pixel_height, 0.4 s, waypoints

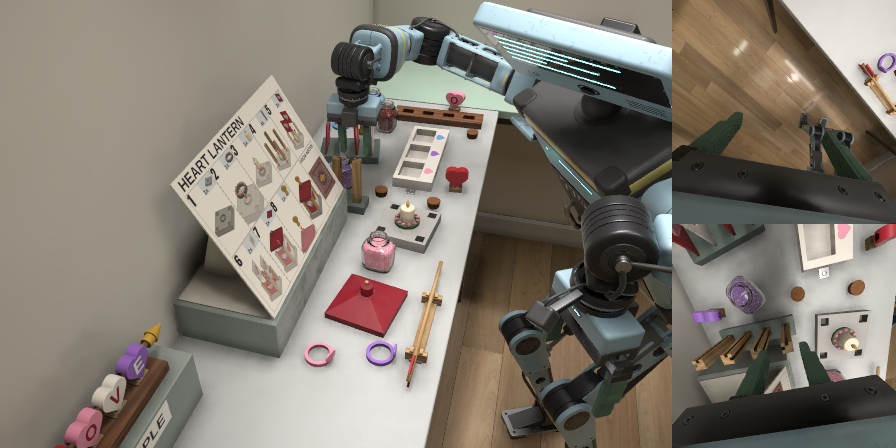R 22 722 1209, 1 100 1, 96 -1 -28, 42. L 282 621 494, 0 100 0, -22 0 97, 110. Base. Camera 889, -2 61 79, 100 3 0

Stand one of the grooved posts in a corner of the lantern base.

R355175093498502501489 B500500500
